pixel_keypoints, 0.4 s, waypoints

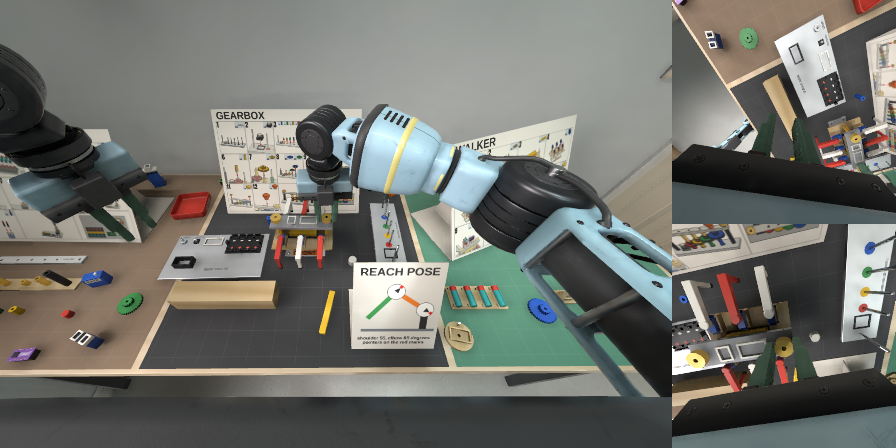R -22 -20 537, 0 65 76, 100 -4 3, 24. L -328 4 368, 1 65 76, 60 -61 52, 24. Base. Head 0 49. Camera 1306, 0 -66 -76

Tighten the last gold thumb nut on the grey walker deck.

R488426500486481516494492484 L236409500 B500500500
